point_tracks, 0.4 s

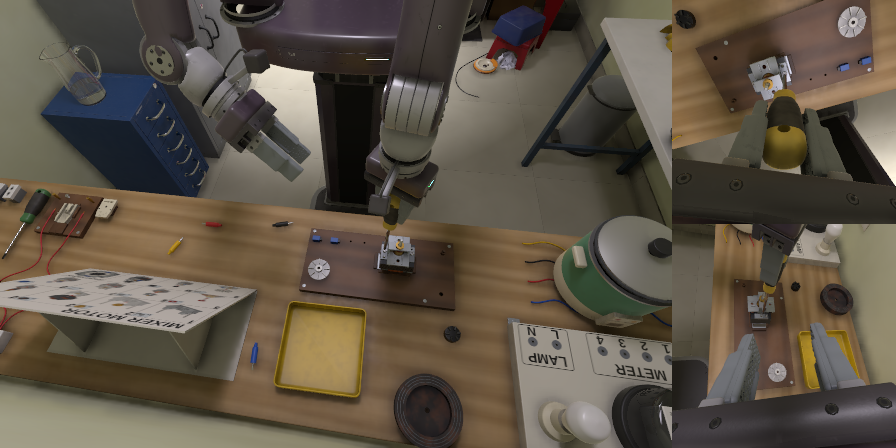R -64 -100 538, 73 60 34, -13 61 -78, 50. L 99 -26 576, 4 51 86, -80 -50 33, 33. Base. Camera 738, -4 -50 -87
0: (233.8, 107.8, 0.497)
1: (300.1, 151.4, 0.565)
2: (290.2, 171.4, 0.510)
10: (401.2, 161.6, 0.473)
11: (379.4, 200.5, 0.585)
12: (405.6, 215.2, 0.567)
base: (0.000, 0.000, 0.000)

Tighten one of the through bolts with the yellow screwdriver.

0: (234.3, 108.2, 0.498)
1: (300.5, 151.7, 0.566)
2: (290.6, 171.8, 0.511)
10: (401.0, 165.5, 0.482)
11: (388.8, 206.4, 0.590)
12: (395.3, 214.6, 0.581)
